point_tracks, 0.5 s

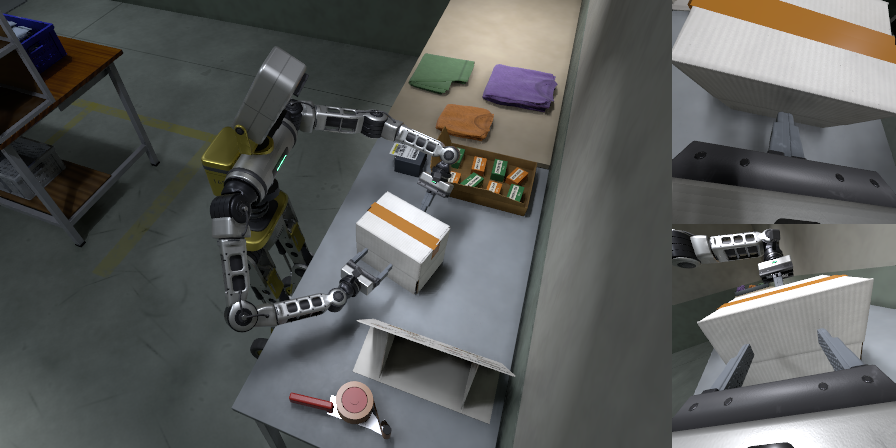R 134 118 1527, 65 -55 52, 76 49 -43, 90. L 308 -52 1640, -39 87 30, -76 -48 43, 0. Base. Camera 1411, -4 -63 -77
0: (352.8, 281.4, 1.464)
1: (362.7, 250.4, 1.550)
2: (389.3, 267.8, 1.503)
10: (437.5, 177.6, 1.604)
11: (419.8, 206.9, 1.644)
12: (424.6, 209.6, 1.635)
base: (0.000, 0.000, 0.000)

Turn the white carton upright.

0: (359.9, 280.3, 1.507)
1: (369.1, 250.2, 1.594)
2: (395.2, 267.1, 1.547)
10: (432.3, 188.8, 1.621)
11: (414.7, 217.5, 1.662)
12: (419.7, 220.3, 1.652)
